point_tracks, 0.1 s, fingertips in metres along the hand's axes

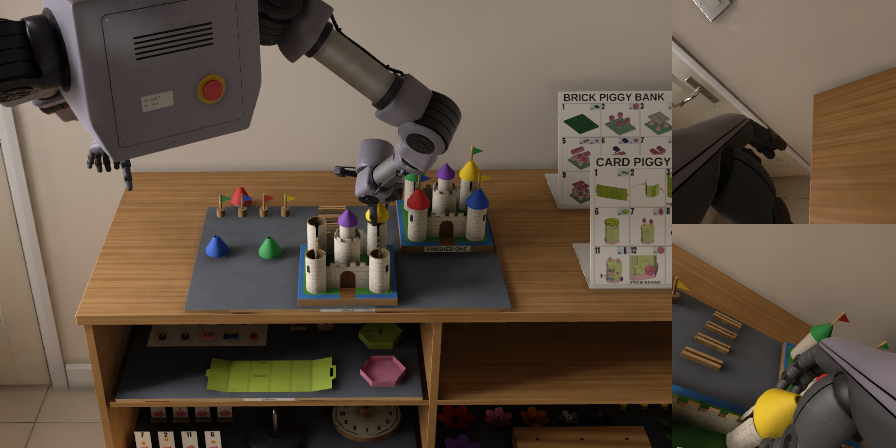R 95 -26 2183, 0 85 52, 26 -51 82, 48, tips 15 15 124, 23 77 126, 5 77 125, -12 43 56, -28 40 51. L -511 -115 2257, 1 86 52, 51 44 -74, 96, tips 15 12 123, 26 -105 124, 5 -106 125, -16 -106 122, -40 -102 103. Base. Camera 1251, -1 -86 -52
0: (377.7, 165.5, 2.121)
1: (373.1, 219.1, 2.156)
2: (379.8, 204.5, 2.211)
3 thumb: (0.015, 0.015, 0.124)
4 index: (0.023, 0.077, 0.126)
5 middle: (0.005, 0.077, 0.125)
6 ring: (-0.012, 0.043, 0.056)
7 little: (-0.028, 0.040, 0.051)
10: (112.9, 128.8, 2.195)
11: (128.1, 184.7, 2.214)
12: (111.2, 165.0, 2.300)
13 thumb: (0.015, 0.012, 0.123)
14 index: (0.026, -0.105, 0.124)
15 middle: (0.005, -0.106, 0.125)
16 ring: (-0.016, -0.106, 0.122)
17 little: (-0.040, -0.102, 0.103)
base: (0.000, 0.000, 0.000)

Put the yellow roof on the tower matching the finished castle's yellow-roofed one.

0: (378.1, 168.5, 2.123)
1: (373.8, 220.2, 2.166)
2: (378.9, 208.6, 2.209)
3 thumb: (0.016, 0.023, 0.123)
4 index: (0.023, 0.073, 0.125)
5 middle: (0.005, 0.073, 0.124)
6 ring: (-0.012, 0.042, 0.056)
10: (112.8, 128.8, 2.195)
11: (128.0, 184.8, 2.214)
12: (111.1, 165.0, 2.300)
